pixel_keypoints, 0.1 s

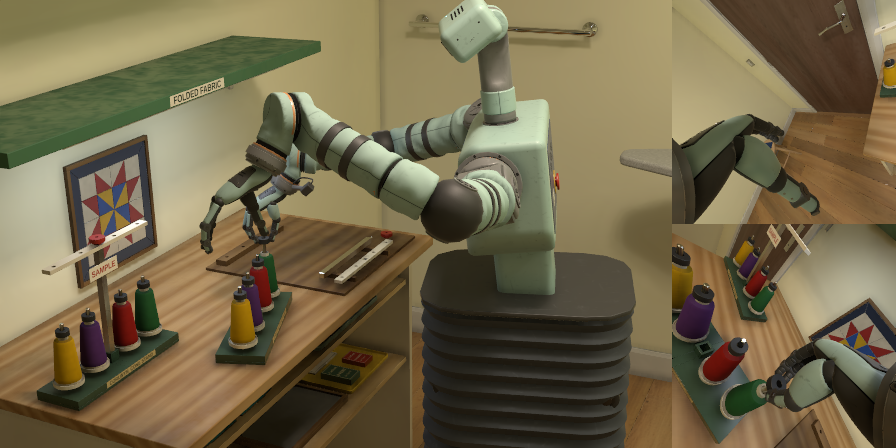R -157 29 2206, 4 94 34, -99 7 -9, 19, tips 13 23 105, 18 54 105, 4 54 106. L -154 21 1566, 3 94 35, 84 -21 50, 81, tips 13 10 103, 18 -89 104, 3 -90 105. Base. Camera 948, -3 -94 -34

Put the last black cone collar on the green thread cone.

R424442501433520500421520501t500509498i500496499m500495499 L394407500 B500500500
